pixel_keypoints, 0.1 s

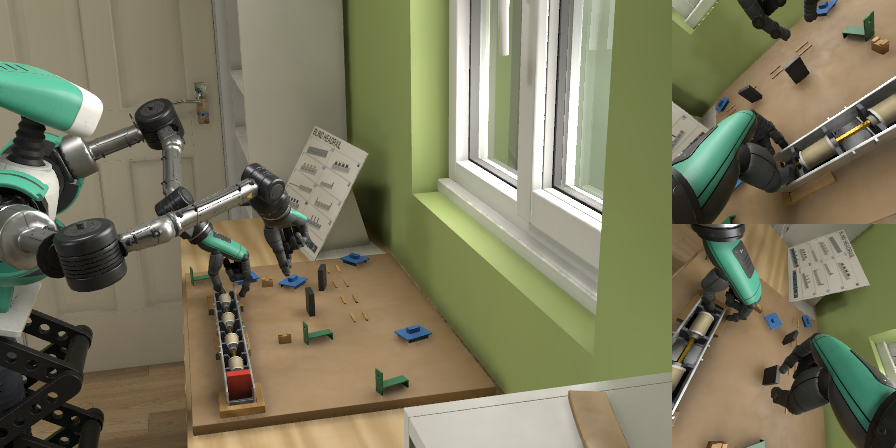R -97 82 1601, 20 94 28, 8 -30 95, 11, tips 14 29 124, 16 66 125, 7 43 74, -10 41 65, -22 39 60. L -219 144 1723, 3 96 29, -98 8 -17, 13, tips 13 -27 124, 15 -67 125, 6 -43 74, -10 -41 66, -21 -39 60. Base. Camera 686, -4 -95 -30

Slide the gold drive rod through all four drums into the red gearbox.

R437474500449565498451555502t500500500i500500500m500500500r500500500l500500500 L393516502390598502402596501t503500501i500500500m500500500l500500500 B500500500
